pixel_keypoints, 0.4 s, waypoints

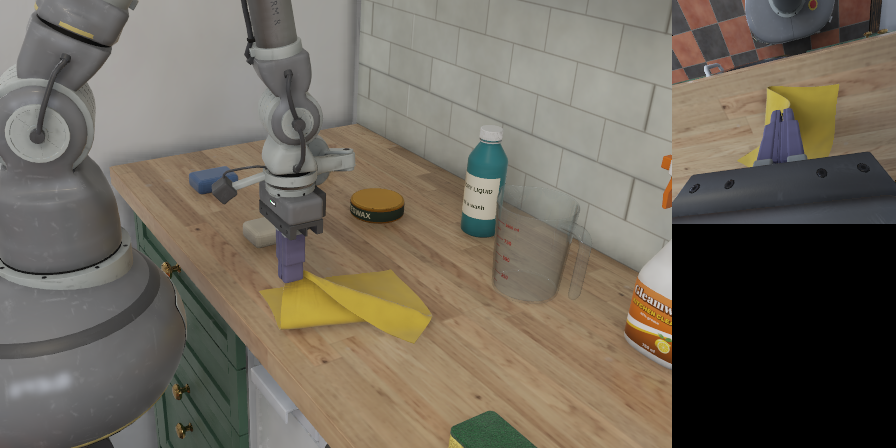R -62 64 1022, -2 90 44, -49 -39 78, 2. Camera 593, 3 -90 -44

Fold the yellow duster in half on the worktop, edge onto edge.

R439469551443586551438578547
